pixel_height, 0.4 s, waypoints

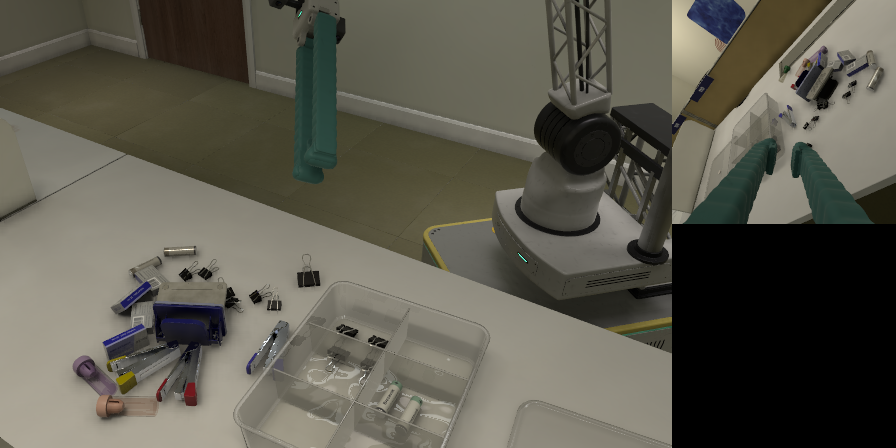R -32 458 824, 1 47 -88, -42 80 42, 23. Camera 592, 0 57 82, 100 0 0

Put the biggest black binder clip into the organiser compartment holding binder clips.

R311179123507471543500
